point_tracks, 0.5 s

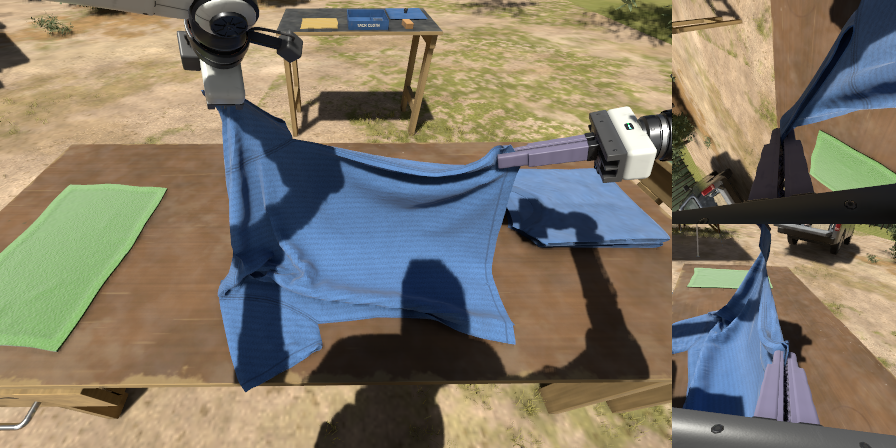R 297 -115 497, -84 4 54, 36 -70 62, 3. L -209 -228 502, -39 -3 92, 13 99 9, 3. Base. Head 0 49. Camera 1365, 0 -66 -75
0: (596.2, 144.6, 0.433)
1: (504.7, 161.1, 0.490)
2: (504.6, 153.9, 0.504)
10: (217.2, 60.5, 0.391)
11: (217.6, 100.7, 0.503)
12: (215.5, 87.5, 0.501)
base: (0.000, 0.000, 0.000)
head: (0.000, 0.850)

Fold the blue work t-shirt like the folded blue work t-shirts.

0: (560.8, 154.2, 0.492)
1: (483.2, 165.2, 0.561)
2: (484.8, 159.8, 0.573)
10: (232.1, 69.7, 0.446)
11: (231.4, 96.3, 0.558)
12: (229.2, 85.4, 0.554)
